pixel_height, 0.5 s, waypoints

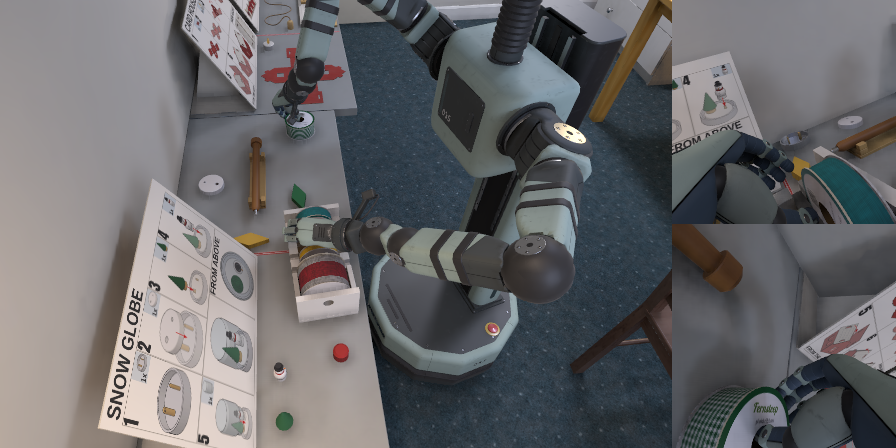R -125 800 1042, 24 93 26, -84 7 54, 24, tips 13 21 104, 17 58 106, 3 58 105, -10 52 103. L -69 758 608, -33 77 55, 94 31 12, 38, tips 12 -14 104, 17 -64 106, 3 -64 105, -10 -65 102. Base. Camera 839, 0 77 63, 100 0 0

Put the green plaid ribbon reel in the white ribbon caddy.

R287116055500500500485t501511498i500491498m500496499r500498500 L305224096489510503515t500507500i500493500m500492500r500493500 B500500500
